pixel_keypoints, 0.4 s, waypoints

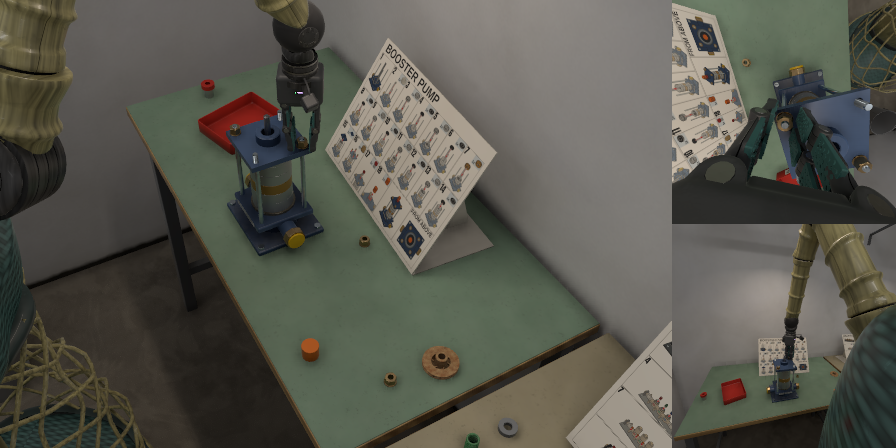R -63 -166 1382, -1 70 71, -100 -3 2, 27. Base. Camera 1112, 0 -70 -71

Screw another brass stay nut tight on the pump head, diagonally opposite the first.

R464287500471374494460361506 B500500500
